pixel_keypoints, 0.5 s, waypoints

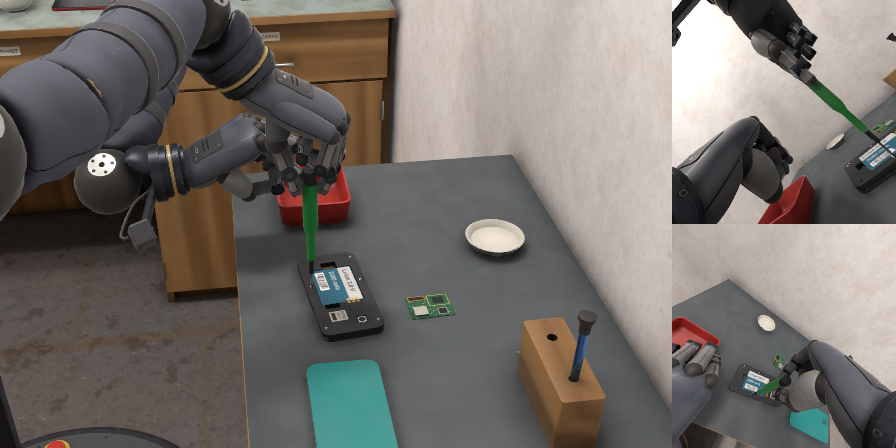R -28 -42 898, 0 83 56, 99 -5 9, 3, tips 16 35 125, 15 61 125, 7 45 62, -10 43 56, -22 42 51. L -38 -53 1026, 81 30 51, -55 70 45, 0, tips 21 -44 80, 18 -46 124, 6 -43 74, -10 -40 66, -22 -39 59. Base. Camera 1489, -1 -83 -56

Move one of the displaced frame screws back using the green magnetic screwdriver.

R473277493465440494483438494t501511497i502489496m500500500r500499500l501500500 L377378500t500500500i500499501m500500500r500500500 B500500500
